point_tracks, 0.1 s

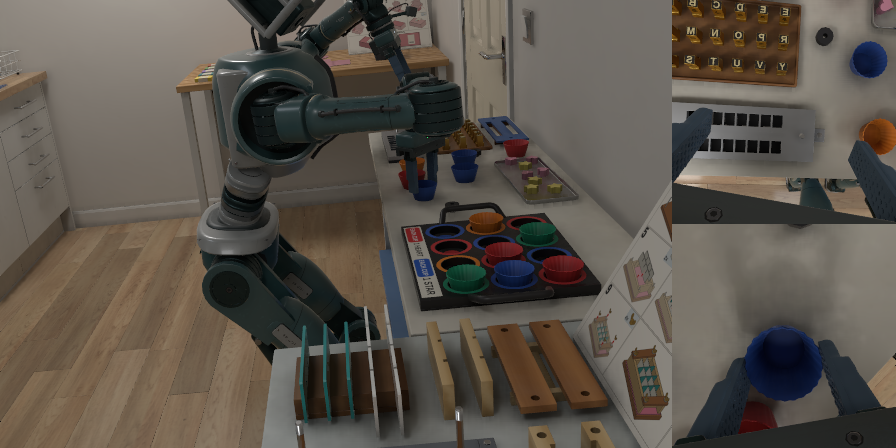R 189 -88 1622, 9 93 35, -70 31 -64, 55. L 174 -379 1900, 46 85 26, -15 36 -92, 110. Base. Camera 1403, -10 -93 -35
0: (419.0, 128.4, 1.580)
1: (432.7, 177.7, 1.646)
2: (411.2, 187.2, 1.598)
10: (382.5, 30.7, 1.869)
11: (401.9, 78.5, 1.840)
12: (405.1, 69.6, 1.960)
base: (0.000, 0.000, 0.000)

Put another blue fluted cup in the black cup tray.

0: (418.7, 125.2, 1.578)
1: (431.7, 175.0, 1.642)
2: (411.8, 183.8, 1.597)
10: (382.6, 30.8, 1.869)
11: (401.9, 78.5, 1.840)
12: (405.2, 69.6, 1.960)
